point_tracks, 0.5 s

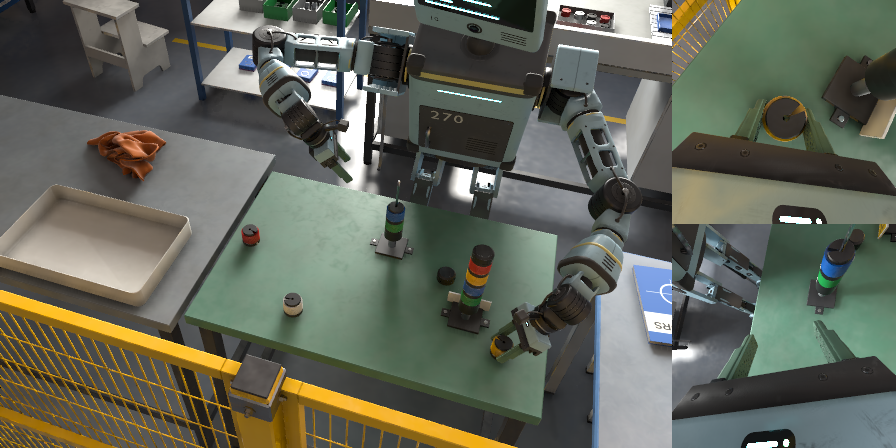R 29 -154 1628, 58 55 60, 5 71 -70, 78. L 398 300 1443, -59 58 56, -5 -72 69, 48. Base. Camera 2063, 1 -70 -72
0: (319.5, 138.7, 1.556)
1: (344.4, 155.4, 1.662)
2: (346.5, 178.4, 1.594)
10: (537.5, 322.7, 1.376)
11: (495.6, 334.8, 1.467)
12: (502.3, 359.1, 1.420)
base: (0.000, 0.000, 0.000)

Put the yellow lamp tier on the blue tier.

0: (319.6, 138.9, 1.555)
1: (344.5, 155.5, 1.662)
2: (346.7, 178.5, 1.593)
10: (540.3, 316.1, 1.357)
11: (498.3, 331.1, 1.444)
12: (503.9, 350.9, 1.405)
